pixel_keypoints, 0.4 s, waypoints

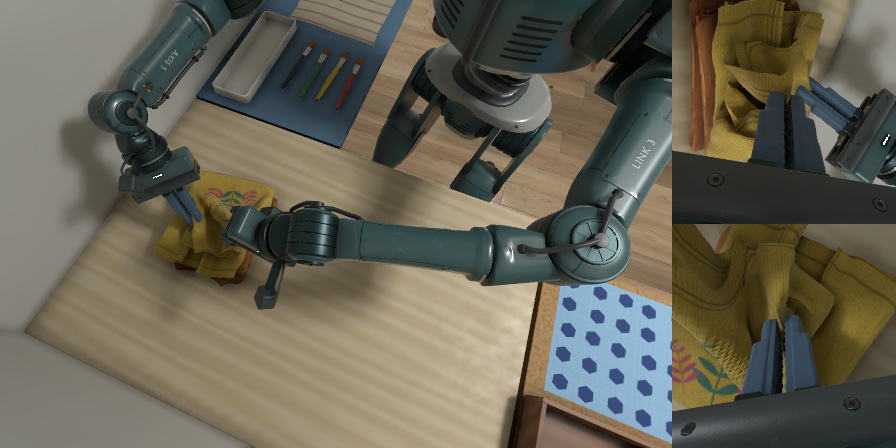R -269 -15 635, 25 72 65, -92 39 -8, 5. L -173 25 565, -70 4 71, -64 -47 -60, 3. Base. Camera 684, 1 -38 -93

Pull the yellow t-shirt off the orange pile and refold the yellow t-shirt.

R314400477361478480344487479 L436518498392517502401524496 B500500500
